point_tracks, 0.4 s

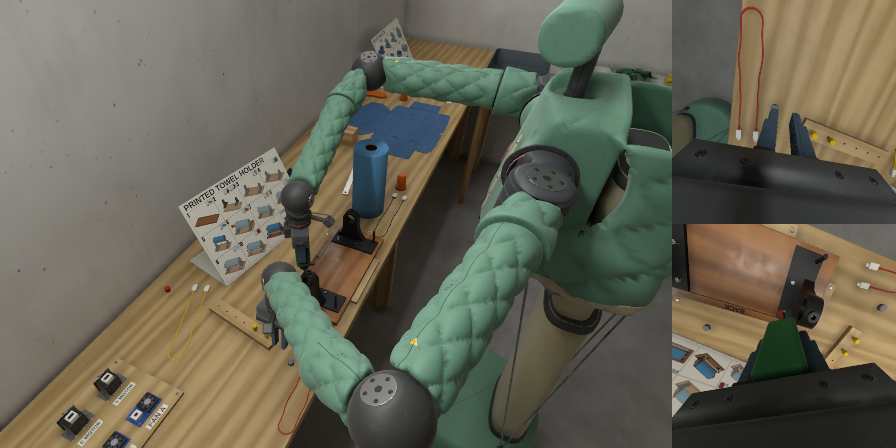R -100 84 1282, 1 74 67, 9 67 -74, 42. L -145 305 1124, -7 84 54, -91 -28 32, 17. Base. Camera 1098, -1 -75 -67
0: (298.6, 221.3, 1.202)
1: (300.9, 244.3, 1.305)
2: (301.5, 259.3, 1.259)
10: (278.9, 306.9, 1.059)
11: (272.8, 338.2, 1.130)
12: (285.2, 343.5, 1.119)
base: (0.000, 0.000, 0.000)

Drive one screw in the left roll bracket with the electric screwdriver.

0: (299.2, 222.8, 1.206)
1: (301.4, 246.9, 1.305)
2: (301.9, 259.4, 1.267)
10: (278.9, 306.9, 1.059)
11: (272.8, 338.3, 1.130)
12: (285.2, 343.6, 1.119)
